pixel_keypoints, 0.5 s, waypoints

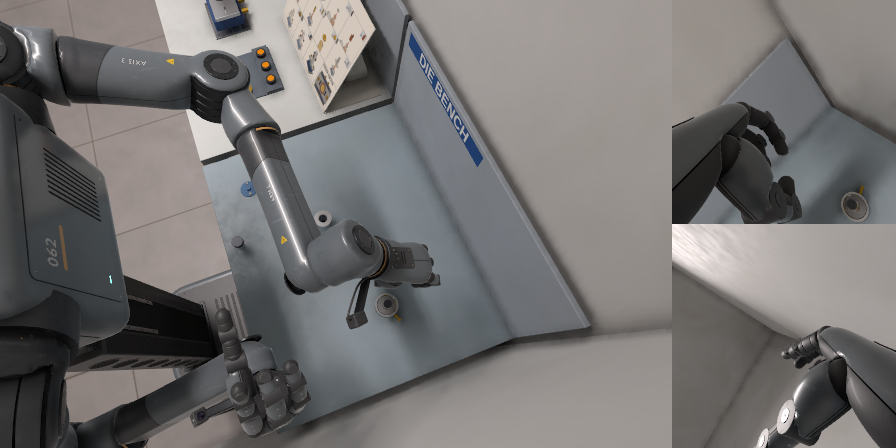R -98 126 385, -17 -89 -42, 47 31 -83, 96, tips 17 -13 122, 29 106 123, 6 107 125, -18 107 121. L 122 103 697, 2 34 94, -99 14 -2, 13, tips 18 -26 108, 26 -66 109, 6 -44 75, -13 -40 66. Camera 1772, -3 -34 -94

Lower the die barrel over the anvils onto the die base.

R431805499 L539492579522540557552531560t500519510i502484507m500500499r500500499
